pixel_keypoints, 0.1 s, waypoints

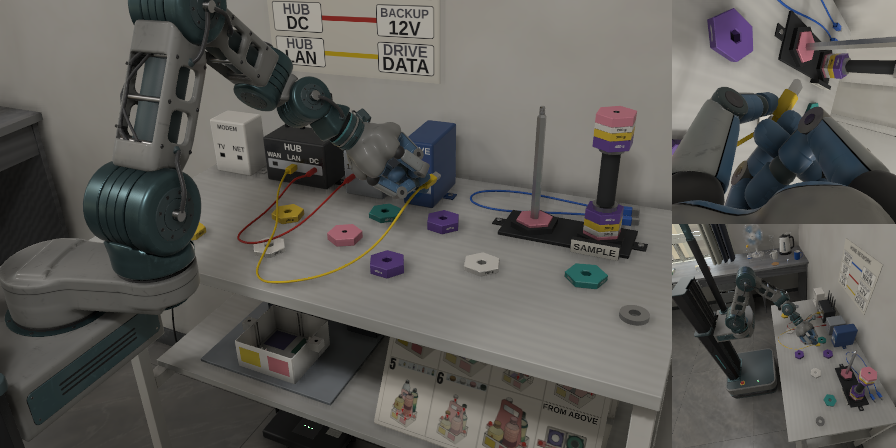R 157 -70 1203, 80 48 37, 44 -4 -90, 0, tips 0 -19 160, -22 0 88, 0 -18 116, 10 0 140. Base. Camera 1442, -7 -88 -47

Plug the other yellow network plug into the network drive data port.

R530388520580440518587436519t500532480i499500510m500494485r487500511 B500500500
